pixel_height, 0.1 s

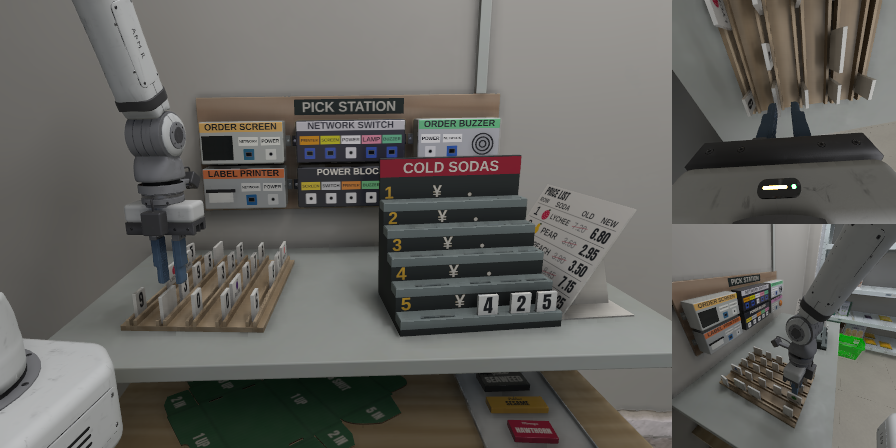R -271 253 689, 1 100 -1, 99 -1 -12, 19. Camera 337, 0 24 97, 100 1 0

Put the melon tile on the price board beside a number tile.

R165275082501495501500
